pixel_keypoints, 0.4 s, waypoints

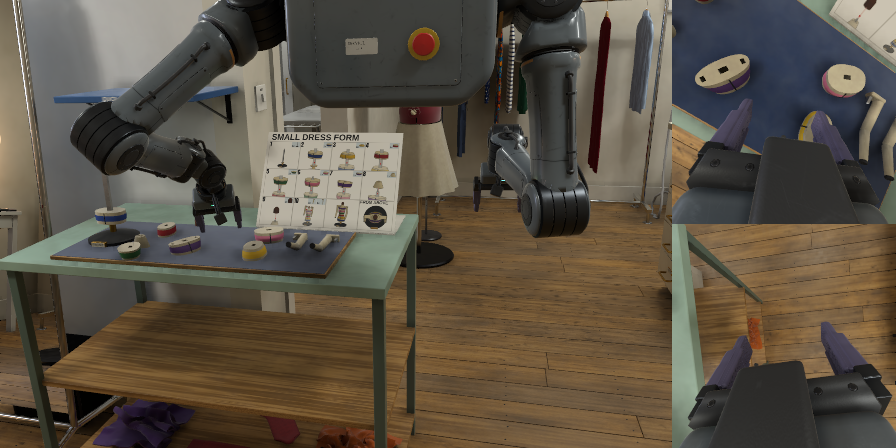R 404 -47 1461, 12 68 72, 98 2 -19, 94. L -290 -1 1476, -1 58 81, 99 -12 10, 81. Base. Camera 1327, -4 -95 -30

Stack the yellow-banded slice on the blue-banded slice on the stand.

R664417500 L396470481431513473392516490 B500500500
